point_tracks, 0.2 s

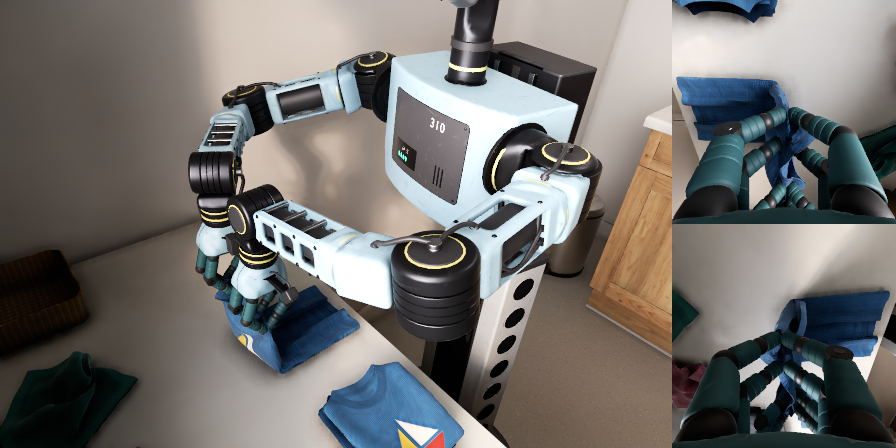R -194 104 915, 0 84 54, 83 -30 47, 0, tips 18 -10 129, 19 5 128, -19 7 128, -19 -8 129. L -126 161 860, -5 81 58, -75 35 -56, 0, tips 19 11 129, 19 -5 127, -19 -8 129, -19 8 129. Base. Camera 759, 3 -83 -56
0: (220.2, 224.9, 0.851)
1: (222.9, 282.5, 0.910)
2: (233.1, 278.7, 0.920)
3: (0.018, -0.010, 0.129)
4: (0.019, 0.005, 0.128)
5: (-0.019, 0.007, 0.128)
6: (-0.019, -0.008, 0.129)
10: (258.4, 263.5, 0.790)
11: (256.0, 319.9, 0.855)
12: (265.8, 314.6, 0.866)
13: (0.019, 0.011, 0.129)
14: (0.019, -0.005, 0.127)
15: (-0.019, -0.008, 0.129)
16: (-0.019, 0.008, 0.129)
base: (0.000, 0.000, 0.000)

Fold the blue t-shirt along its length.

0: (237.0, 221.4, 0.863)
1: (238.6, 278.6, 0.922)
2: (248.7, 274.5, 0.933)
3: (0.018, 0.007, 0.120)
4: (0.019, -0.019, 0.112)
5: (-0.019, -0.019, 0.112)
6: (-0.019, 0.018, 0.112)
10: (274.3, 260.3, 0.800)
11: (270.8, 316.1, 0.865)
12: (280.5, 311.1, 0.876)
13: (0.019, -0.007, 0.120)
14: (0.019, 0.019, 0.112)
15: (-0.019, 0.019, 0.112)
16: (-0.019, -0.019, 0.112)
base: (0.000, 0.000, -0.001)
